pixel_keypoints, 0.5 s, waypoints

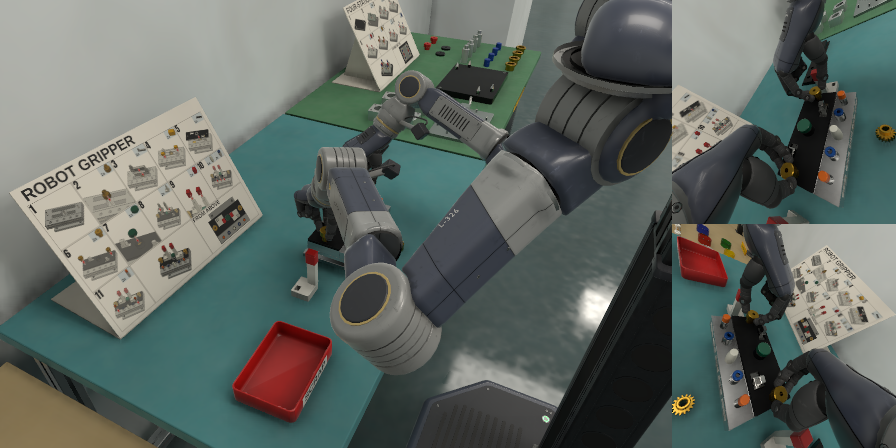R 53 -78 1078, -1 79 62, -96 17 -22, 16, tips 15 31 124, 25 61 126, 6 61 125, -10 41 57, -22 41 51. L -19 10 964, -1 79 62, 35 58 -73, 16, tips 15 -30 124, 24 -61 125, 6 -62 125, -10 -41 58, -21 -41 52. Base. Camera 701, 1 -79 -62

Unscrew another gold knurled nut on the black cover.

R526372501527442503519448499t500501500i499497500m500500500r500499509l501497509 L489429500493510508486503492t502484495i498509497m499508497r500498498l500499499 B500500500
